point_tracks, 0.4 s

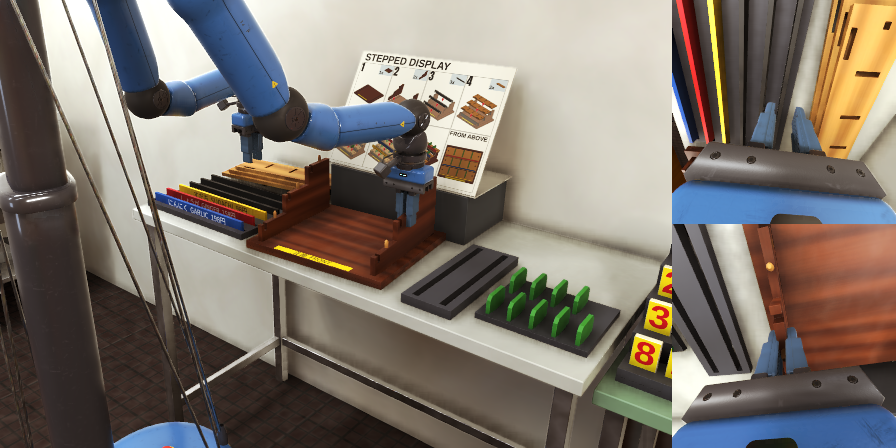R 153 -11 1412, 0 92 39, -83 -22 52, 12. L -225 -182 1760, 0 92 39, 63 -30 72, 26. Base. Camera 636, 0 -92 -39
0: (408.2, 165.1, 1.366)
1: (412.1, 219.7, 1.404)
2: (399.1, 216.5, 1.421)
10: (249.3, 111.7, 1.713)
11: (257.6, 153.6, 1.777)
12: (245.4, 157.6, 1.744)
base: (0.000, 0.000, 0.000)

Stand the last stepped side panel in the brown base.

0: (408.2, 167.3, 1.369)
1: (409.4, 221.4, 1.409)
2: (401.3, 219.4, 1.419)
10: (248.9, 111.7, 1.713)
11: (257.2, 153.6, 1.776)
12: (245.0, 157.6, 1.744)
